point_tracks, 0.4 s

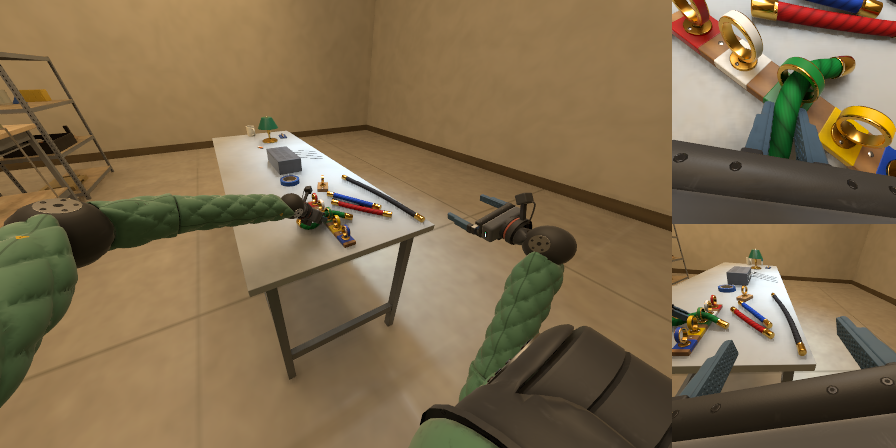R 392 -48 663, -36 -46 81, 88 -45 13, 110. L -60 -23 948, 44 18 88, 82 32 -48, 23. Camera 543, 0 -83 -56
0: (507.3, 225.8, 0.565)
1: (449.6, 216.6, 0.654)
2: (484.8, 197.1, 0.672)
10: (304.9, 211.1, 0.843)
11: (324.9, 219.3, 0.938)
12: (316.9, 216.1, 0.958)

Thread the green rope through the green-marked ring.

0: (507.4, 225.7, 0.565)
1: (449.6, 216.6, 0.654)
2: (484.9, 197.0, 0.671)
10: (305.5, 210.8, 0.844)
11: (323.2, 218.2, 0.944)
12: (319.5, 216.8, 0.954)
